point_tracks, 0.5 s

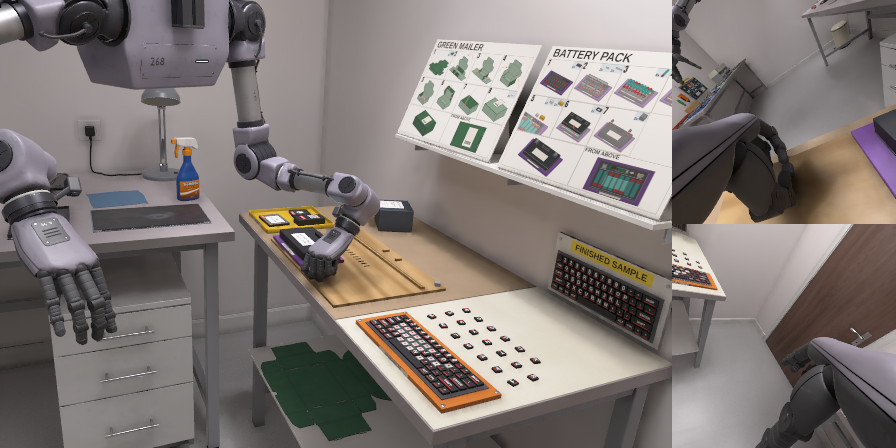R -350 121 764, -6 95 32, 82 23 -53, 96, tips 15 -12 123, 26 105 124, 5 106 125, -16 106 122, -40 102 103. L -39 140 1405, -8 95 31, 77 -14 62, 2, tips 16 -34 108, 22 -57 109, 5 -44 71, -11 -40 63, -27 -38 57. Base. Camera 593, 6 -95 -32
0: (68.4, 228.8, 0.726)
1: (52.6, 299.5, 0.794)
2: (102.2, 326.3, 0.733)
3: (0.015, -0.012, 0.123)
4: (0.026, 0.105, 0.124)
5: (0.005, 0.106, 0.125)
6: (-0.016, 0.106, 0.122)
7: (-0.040, 0.102, 0.103)
10: (322.6, 233.7, 1.368)
11: (322.6, 278.3, 1.411)
12: (315.7, 280.0, 1.398)
13: (0.016, -0.034, 0.108)
14: (0.022, -0.057, 0.109)
15: (0.005, -0.044, 0.071)
16: (-0.011, -0.040, 0.063)
17: (-0.027, -0.038, 0.057)
base: (0.000, 0.000, 0.000)

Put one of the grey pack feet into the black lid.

10: (323.1, 218.6, 1.363)
11: (322.7, 263.8, 1.406)
12: (316.7, 265.5, 1.393)
13: (0.016, -0.038, 0.106)
14: (0.021, -0.054, 0.107)
15: (0.005, -0.044, 0.066)
16: (-0.011, -0.041, 0.058)
17: (-0.027, -0.038, 0.054)
